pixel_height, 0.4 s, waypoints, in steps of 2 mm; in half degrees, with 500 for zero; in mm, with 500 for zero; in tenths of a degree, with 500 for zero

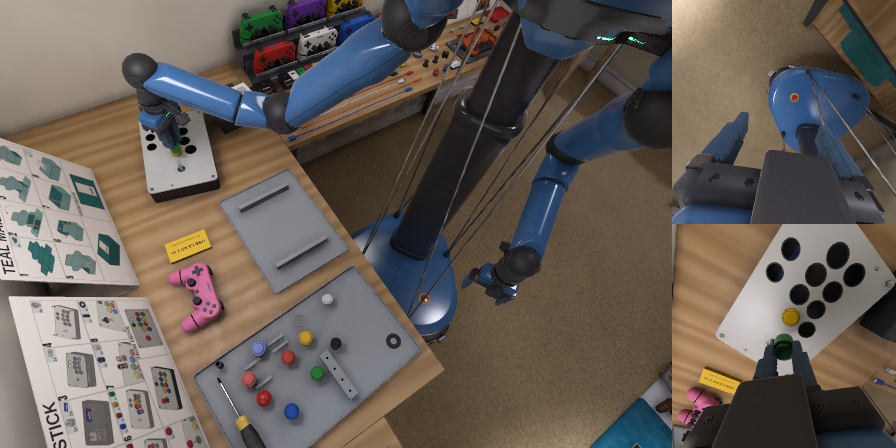R -381 816 680, 0 100 -1, 36 1 93, 24. L 506 1000 336, 0 100 0, -89 0 45, 94. Base. Camera 1734, 7 88 47, 100 -8 0

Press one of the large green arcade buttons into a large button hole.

R164130445501500501492 L481291367 B500500500
